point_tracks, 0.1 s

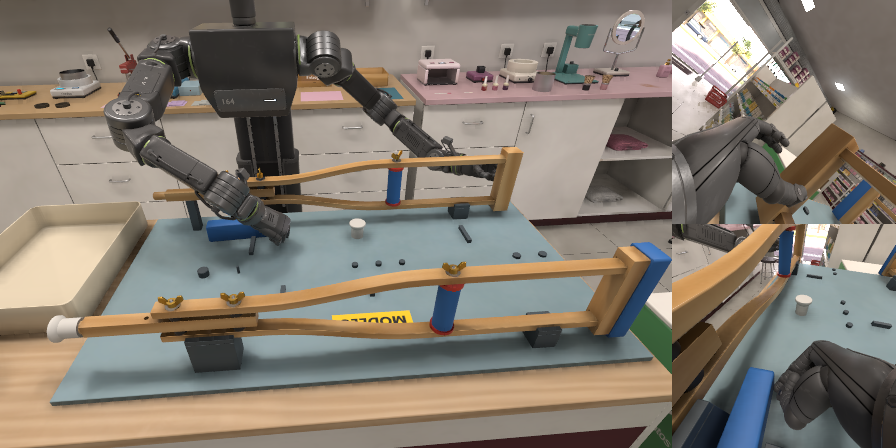R -146 20 910, -15 41 90, 98 21 7, 0, tips 18 37 68, 15 40 104, 5 37 63, -9 34 55, -18 32 50. L 429 -137 993, 8 50 -86, -99 16 0, 52, tips 12 -7 105, 20 -72 106, 5 -72 105, -8 -34 55, -18 -33 50. Base. Camera 551, -1 -83 -55
0: (275.4, 209.6, 0.802)
1: (271.1, 230.3, 0.909)
2: (279.2, 232.0, 0.911)
3: (0.018, 0.037, 0.068)
4: (0.015, 0.040, 0.104)
5: (0.005, 0.037, 0.063)
6: (-0.009, 0.034, 0.055)
7: (-0.018, 0.032, 0.050)
10: (477.4, 156.4, 1.097)
11: (482.5, 174.0, 0.993)
12: (509.1, 169.6, 0.993)
13: (0.012, -0.007, 0.105)
14: (0.020, -0.072, 0.106)
15: (0.005, -0.072, 0.105)
16: (-0.008, -0.034, 0.055)
17: (-0.018, -0.033, 0.050)
base: (0.000, 0.000, 0.000)

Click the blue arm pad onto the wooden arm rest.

0: (273.7, 208.4, 0.808)
1: (269.6, 229.1, 0.915)
2: (277.6, 230.8, 0.917)
3: (0.018, 0.037, 0.067)
4: (0.015, 0.039, 0.105)
5: (0.005, 0.036, 0.062)
6: (-0.008, 0.034, 0.056)
10: (477.4, 156.5, 1.097)
11: (482.5, 174.0, 0.993)
12: (509.1, 169.6, 0.993)
13: (0.013, -0.007, 0.105)
14: (0.021, -0.073, 0.106)
15: (0.005, -0.071, 0.105)
16: (-0.008, -0.034, 0.054)
